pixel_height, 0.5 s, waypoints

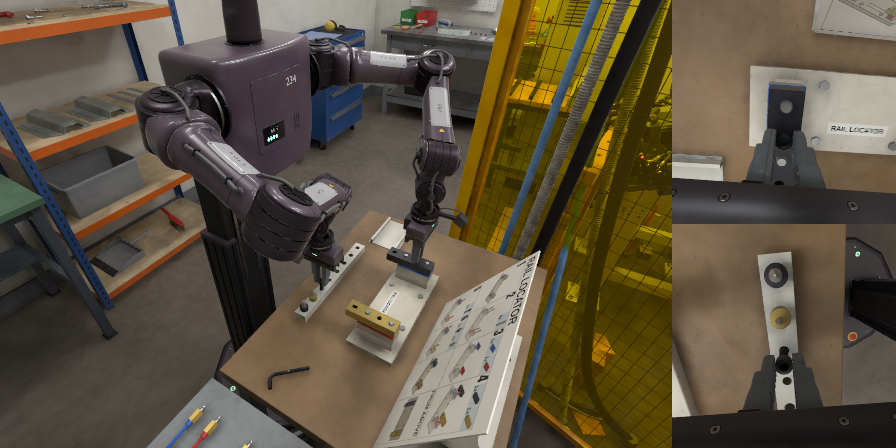R -41 710 686, 0 100 1, -85 0 53, 15. L 215 665 731, -1 100 -1, -53 -2 -85, 15. Base. Camera 772, 0 61 79, 100 0 0

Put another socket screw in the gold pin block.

R329270117500428500485 L416254106500500500485 B500500500
